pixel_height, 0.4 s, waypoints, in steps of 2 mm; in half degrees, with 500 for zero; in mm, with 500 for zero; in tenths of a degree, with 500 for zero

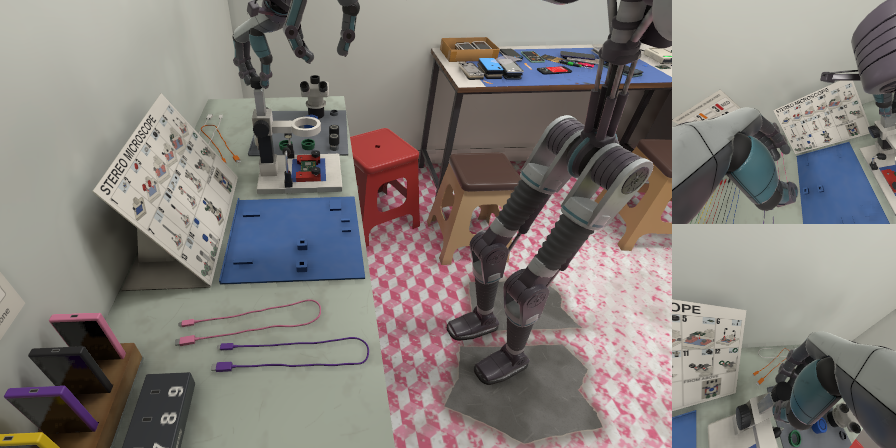R -200 382 1006, -1 100 -2, -75 1 66, 27, tips 21 33 153, 34 79 155, 9 80 154. L -22 232 755, 0 100 0, 94 0 33, 47, tips 21 -24 153, 34 -92 155, 9 -92 154. Base. Camera 1478, 0 65 76, 100 1 0

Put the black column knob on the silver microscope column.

R256077548502589499485t502513497i499492497m500495498 L323046623500500500500t501499500i500499500 B500500500
